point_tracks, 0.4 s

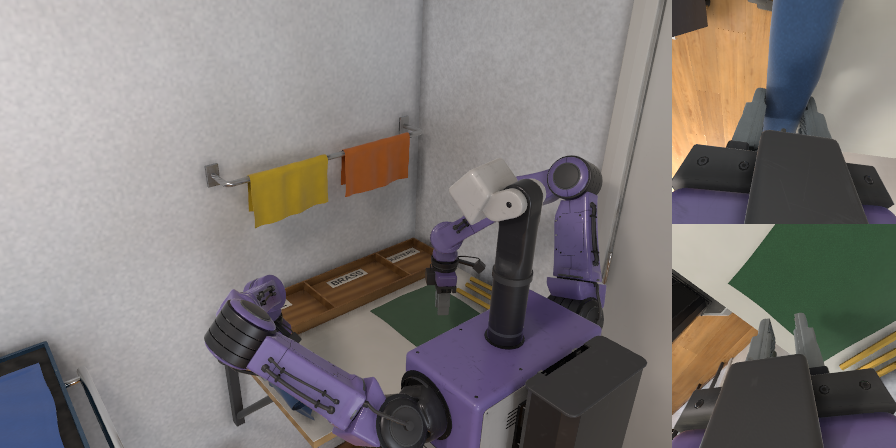R 282 220 1518, 3 89 45, -1 -45 89, 24. L -149 341 1341, 3 89 45, 82 -28 50, 39. Base. Camera 1001, -3 -89 -45
0: (443.4, 267.1, 1.464)
1: (442.5, 310.6, 1.499)
2: (439.6, 300.9, 1.538)
10: (267.1, 326.9, 1.287)
11: (282.2, 363.3, 1.355)
12: (260.5, 373.6, 1.326)
base: (0.000, 0.000, 0.000)

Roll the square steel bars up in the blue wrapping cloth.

0: (443.7, 267.0, 1.464)
1: (442.7, 310.6, 1.498)
2: (439.8, 300.9, 1.538)
10: (268.1, 332.3, 1.294)
11: (281.3, 369.1, 1.360)
12: (263.3, 377.6, 1.335)
